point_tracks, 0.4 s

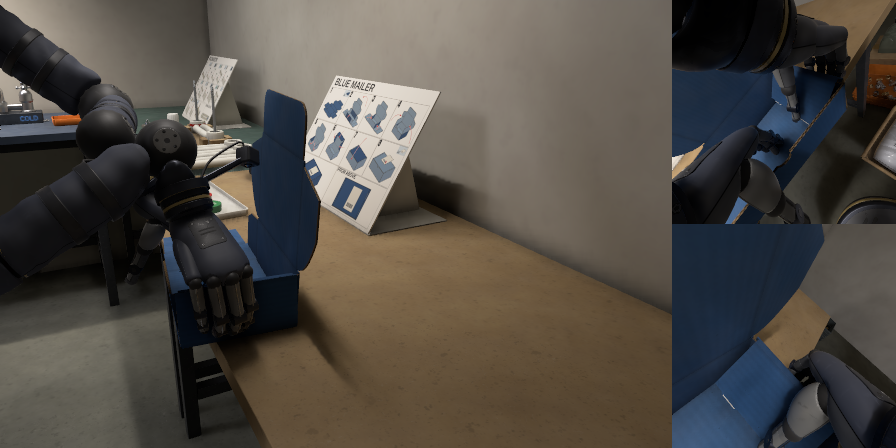R -132 116 667, 0 88 47, 61 37 -70, 62, tips 15 -14 122, 21 65 125, 4 61 125, -13 61 122, -28 60 109. L -236 84 765, -17 93 33, -98 -13 -13, 96, tips 15 12 123, 21 -105 124, 4 -93 126, -13 -107 122, -28 -104 102. Base. Camera 1170, 1 -94 -34
0: (221.9, 231.6, 0.611)
1: (216.4, 299.2, 0.695)
2: (246.9, 331.1, 0.638)
3: (0.015, -0.014, 0.122)
4: (0.021, 0.065, 0.125)
5: (0.004, 0.061, 0.125)
6: (-0.013, 0.061, 0.122)
7: (-0.028, 0.060, 0.109)
10: (178.7, 203.4, 0.726)
11: (131.8, 276.0, 0.758)
12: (213.1, 285.6, 0.772)
13: (0.015, 0.012, 0.123)
14: (0.021, -0.105, 0.124)
15: (0.004, -0.093, 0.126)
16: (-0.013, -0.107, 0.122)
17: (-0.028, -0.104, 0.102)
base: (0.000, 0.000, 0.000)

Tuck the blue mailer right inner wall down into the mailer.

0: (222.7, 232.2, 0.611)
1: (222.3, 305.2, 0.685)
2: (241.4, 325.3, 0.649)
3: (0.015, 0.019, 0.127)
4: (0.020, 0.054, 0.122)
5: (0.004, 0.054, 0.122)
6: (-0.013, 0.058, 0.122)
10: (180.4, 211.6, 0.732)
11: (130.2, 281.1, 0.763)
12: (210.3, 293.7, 0.779)
14: (0.021, -0.106, 0.124)
15: (0.004, -0.107, 0.127)
16: (-0.012, -0.106, 0.122)
